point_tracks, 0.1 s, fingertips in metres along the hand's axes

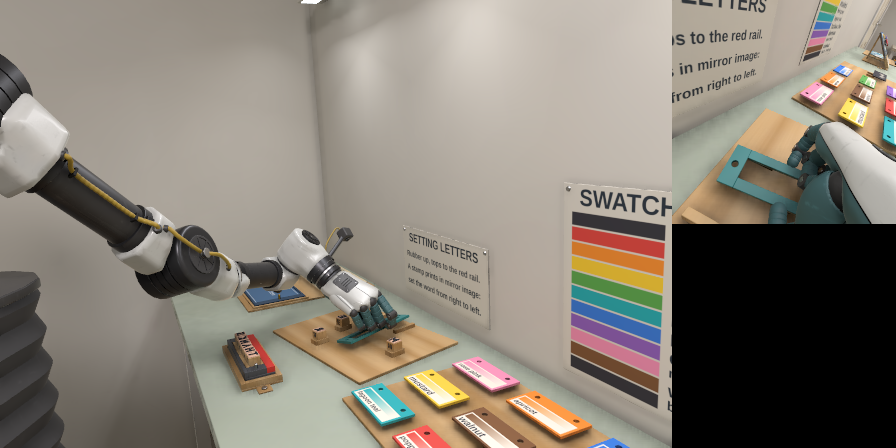R 88 206 1017, 44 85 29, 60 -4 -80, 24, tips 16 19 106, 17 73 107, 6 44 69, -10 41 62, -21 40 56. Base. Camera 409, -7 -98 -18
0: (353.5, 278.0, 0.982)
1: (372.4, 326.3, 1.035)
2: (387.4, 329.2, 1.000)
3 thumb: (0.016, 0.019, 0.106)
4 index: (0.017, 0.073, 0.107)
5 middle: (0.006, 0.044, 0.069)
6 ring: (-0.010, 0.041, 0.062)
7 little: (-0.021, 0.040, 0.056)
base: (0.000, 0.000, 0.000)

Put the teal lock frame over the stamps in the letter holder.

0: (353.1, 270.7, 0.979)
1: (372.5, 319.6, 1.032)
2: (386.8, 322.1, 0.998)
3 thumb: (0.016, 0.020, 0.106)
4 index: (0.017, 0.070, 0.107)
5 middle: (0.006, 0.043, 0.069)
6 ring: (-0.010, 0.041, 0.061)
7 little: (-0.020, 0.040, 0.056)
